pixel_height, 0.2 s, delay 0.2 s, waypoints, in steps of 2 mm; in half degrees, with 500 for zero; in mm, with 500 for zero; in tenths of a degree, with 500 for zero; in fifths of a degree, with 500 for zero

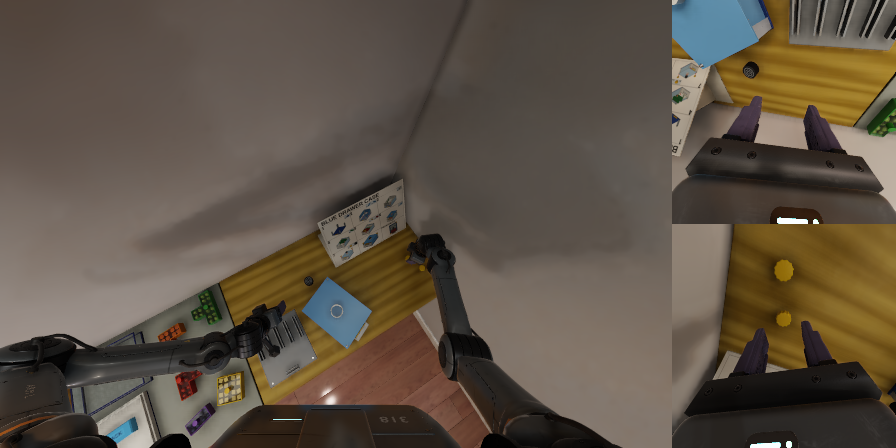R 333 967 229, 1 100 4, -45 4 -89, 48. L -219 847 11, 5 93 37, -93 18 -31, 60. Base. Head 0 69. Camera 1846, 0 93 36, 100 0 0

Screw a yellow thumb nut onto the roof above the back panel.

R410255428496506501500 L273308500499501500500 B500500500 E498500
